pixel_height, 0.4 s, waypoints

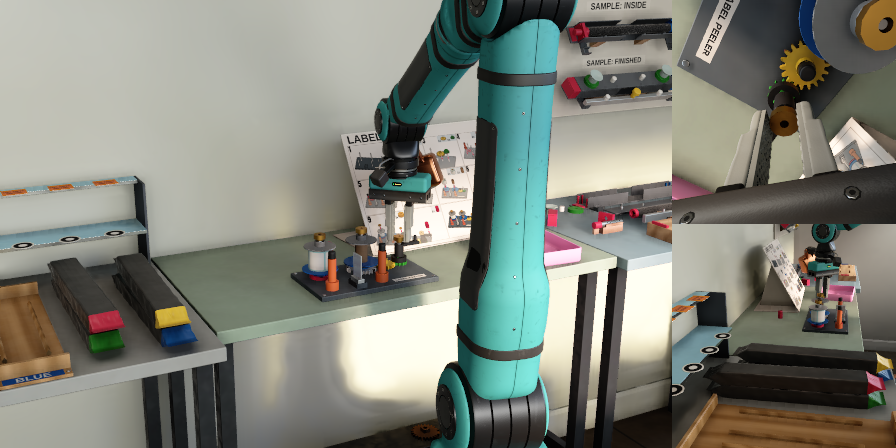R 119 499 1609, 0 100 2, -95 -1 31, 21. Camera 568, 0 28 96, 100 1 0

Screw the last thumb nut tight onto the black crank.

R397234069498615502492
